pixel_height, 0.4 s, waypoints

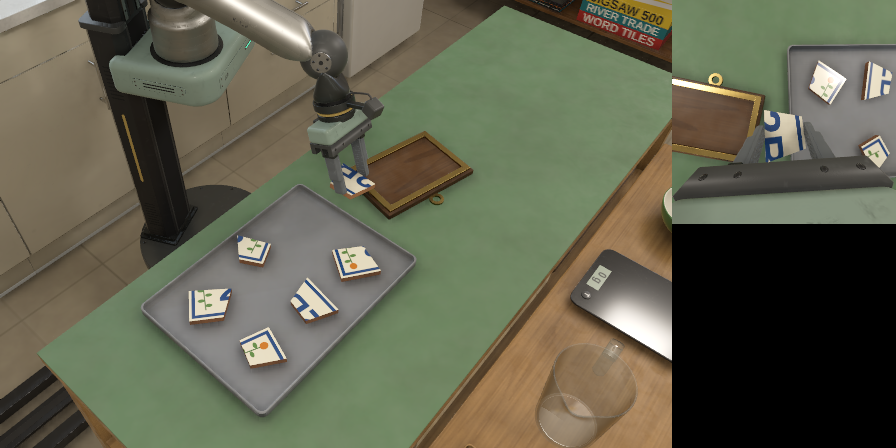R 44 773 793, 23 94 -27, -61 -8 -79, 55. Camera 864, 2 75 66, 100 -2 0

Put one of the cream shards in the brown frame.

R385161089493434508490
